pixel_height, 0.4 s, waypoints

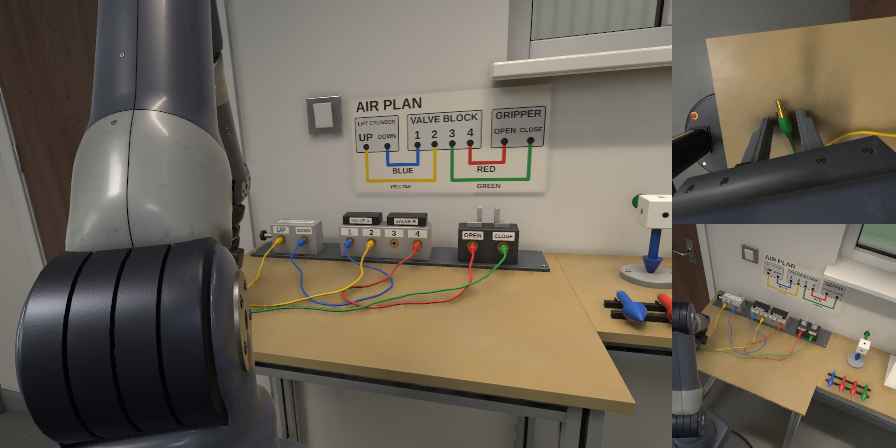R -241 302 645, -26 97 3, 10 0 99, 33. Camera 318, -2 25 97, 100 6 0

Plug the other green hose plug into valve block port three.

R208306014500500500467
